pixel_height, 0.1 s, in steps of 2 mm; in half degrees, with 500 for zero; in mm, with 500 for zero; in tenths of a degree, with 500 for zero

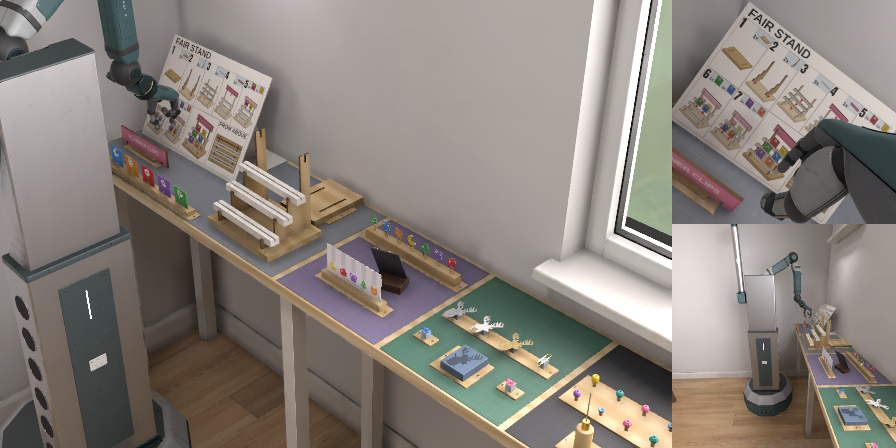R -464 1271 2496, -6 99 13, 74 -4 67, 17, tips 15 24 125, 15 69 126, 6 43 74. Base. Camera 2245, 0 54 84, 100 1 0

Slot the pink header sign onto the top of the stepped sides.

R156123475504499505494t501505499i501495499m500500500
